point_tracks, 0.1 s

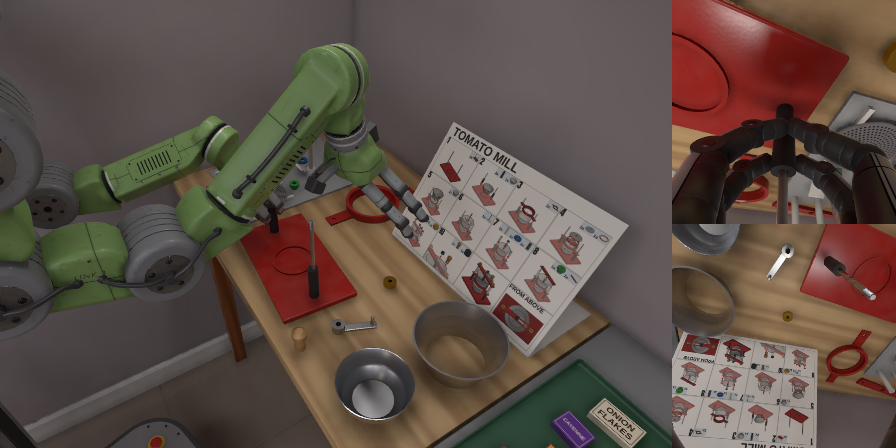R 49 -36 797, 22 57 79, -73 -44 52, 126, tips 18 -101 127, 18 103 129, -18 103 129, -18 -103 129. L -160 -27 1123, 28 52 81, -73 -44 53, 0, tips 18 9 143, 18 -4 142, -18 -16 146, -18 16 145. Base. Camera 794, 0 -76 -65
0: (350.8, 151.3, 0.702)
1: (400.0, 220.9, 0.759)
2: (332.5, 183.7, 0.835)
3: (0.018, -0.101, 0.127)
4: (0.018, 0.103, 0.129)
5: (-0.018, 0.103, 0.129)
6: (-0.018, -0.103, 0.129)
10: (244.0, 181.0, 1.026)
11: (263.3, 209.5, 1.128)
12: (268.9, 213.2, 1.118)
13: (0.018, 0.009, 0.143)
14: (0.018, -0.004, 0.142)
15: (-0.018, -0.016, 0.146)
16: (-0.018, 0.016, 0.145)
base: (0.000, 0.000, 0.000)

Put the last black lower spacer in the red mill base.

0: (352.5, 161.1, 0.703)
1: (400.9, 231.0, 0.759)
2: (333.3, 193.2, 0.835)
3: (0.018, -0.092, 0.134)
4: (0.018, 0.092, 0.135)
5: (-0.018, 0.092, 0.135)
6: (-0.018, -0.092, 0.135)
10: (244.0, 181.0, 1.026)
11: (262.9, 209.3, 1.129)
12: (269.3, 213.5, 1.117)
13: (0.018, 0.014, 0.144)
14: (0.018, -0.009, 0.143)
15: (-0.018, -0.010, 0.143)
16: (-0.018, 0.010, 0.142)
